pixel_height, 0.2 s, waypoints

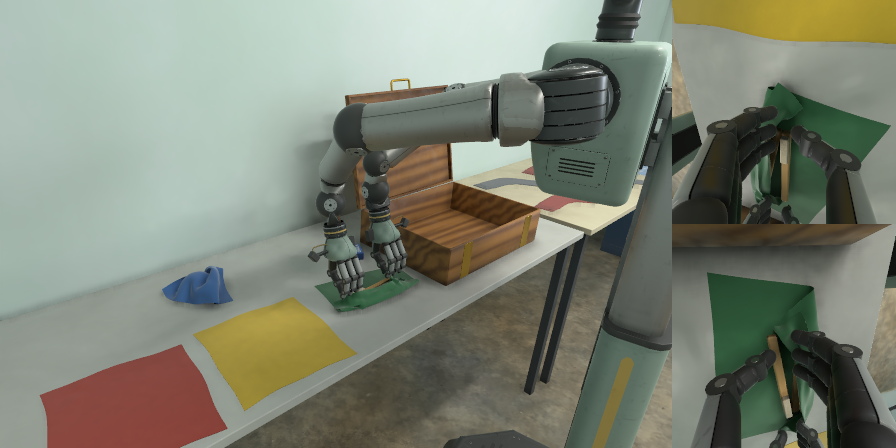R 161 638 1126, 20 96 -19, 60 -27 -76, 17, tips 0 -18 145, 23 17 147, 0 17 146, -23 17 146. L 35 641 1023, 18 96 -21, -61 28 75, 15, tips 0 17 145, 23 -16 147, 0 -16 146, -23 -16 147. Base. Camera 684, 1 41 91, 100 -2 0

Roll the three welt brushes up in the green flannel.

R385265052504499506505t500497500i500501500m500502500r500503500 L341285048505499505503t500501500i500499500m500499500r500499500 B500500500
